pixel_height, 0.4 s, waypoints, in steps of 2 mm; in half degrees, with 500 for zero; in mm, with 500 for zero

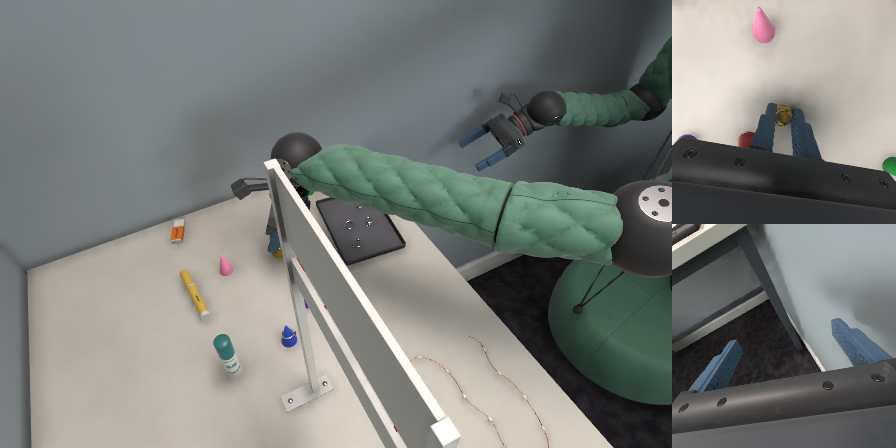R 314 765 986, -85 48 -20, -16 12 98, 110. L -156 671 615, -32 95 0, 4 2 100, 19. Camera 1506, -4 71 70, 100 5 0

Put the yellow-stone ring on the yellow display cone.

R471153370500500500500 L274241417500500500515
